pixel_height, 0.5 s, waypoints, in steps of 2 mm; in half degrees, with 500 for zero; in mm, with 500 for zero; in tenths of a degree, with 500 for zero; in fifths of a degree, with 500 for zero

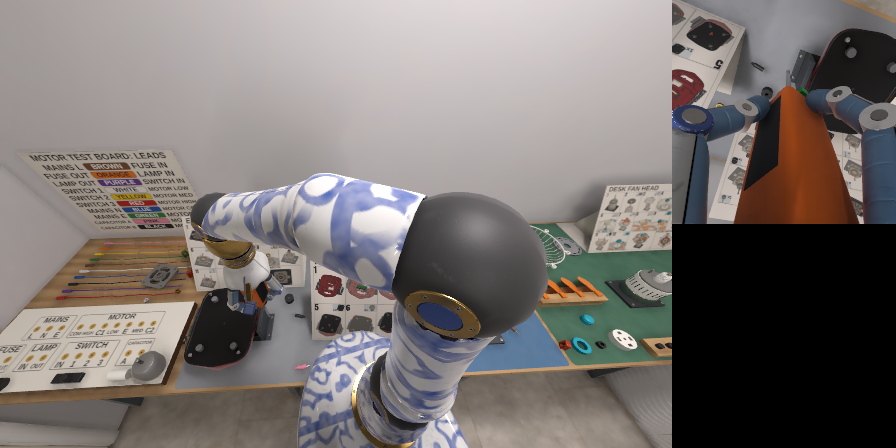R -178 488 253, 1 100 1, -99 1 16, 38, tips 0 -21 145, 25 13 145, -27 16 145. Base. Head -15 45. Camera 1613, 0 71 71, 100 0 0

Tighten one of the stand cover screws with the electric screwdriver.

R223329534500505502485t501518491i463487477m534486482 B500499500 E501500
